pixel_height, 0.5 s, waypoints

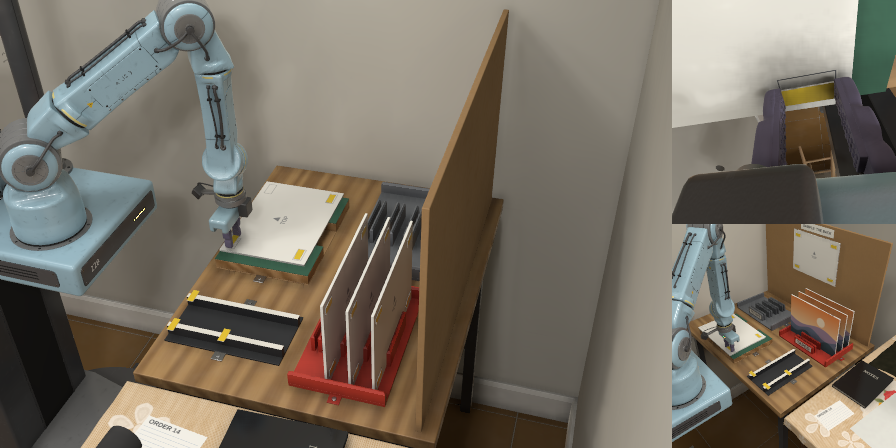R -270 1130 1490, 1 100 0, -31 0 -95, 33. Base. Camera 1181, -2 60 80, 100 4 0

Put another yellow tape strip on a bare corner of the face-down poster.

R235233046500500500515 B500500500
